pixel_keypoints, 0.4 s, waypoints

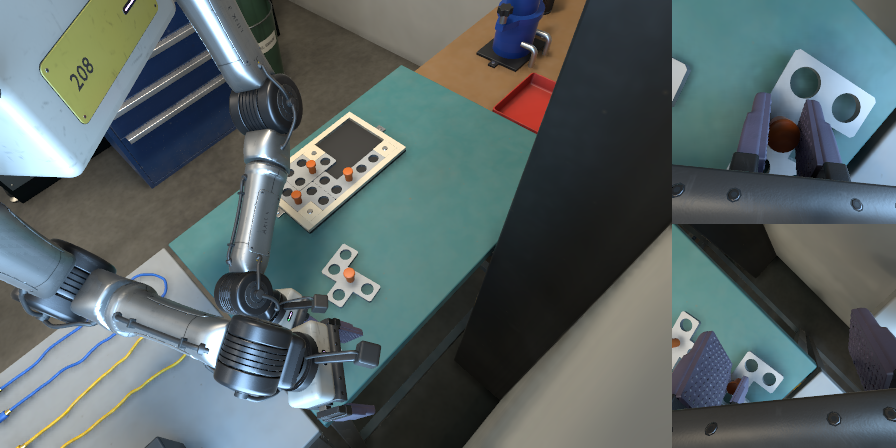R 24 205 597, 67 34 66, 12 83 -55, 94. L -46 210 806, 61 55 57, -28 82 -50, 23. Base. Camera 820, -12 -54 -83

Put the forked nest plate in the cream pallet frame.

R452701500 L431575478475630487478616473 B500500500
